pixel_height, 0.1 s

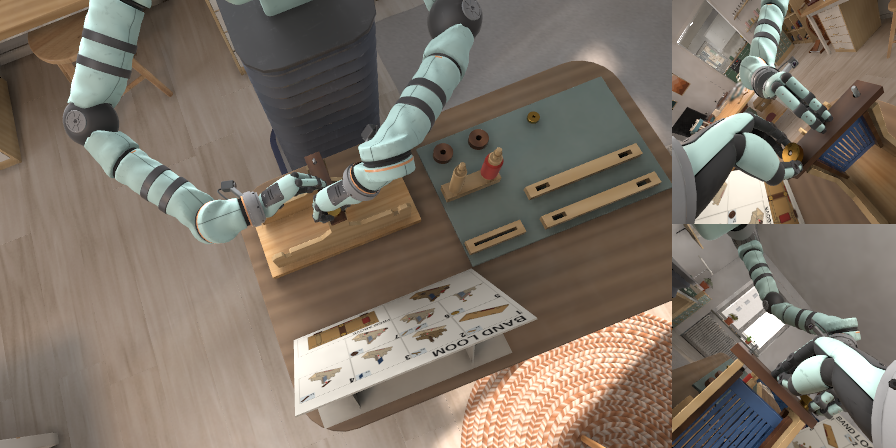R -131 892 361, 67 69 26, 64 -72 26, 0, tips 11 45 100, 19 47 107, 2 51 110. L -93 880 308, -1 100 0, 94 1 33, 18, tips 15 -25 104, 18 -58 105, 3 -52 104. Base. Camera 1117, -10 95 30, 99 10 0

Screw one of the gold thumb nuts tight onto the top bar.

R316188215500501502500t502496502i498491496m501487494 L334209236500508500485t500479492i500516495m501505498 B500500500
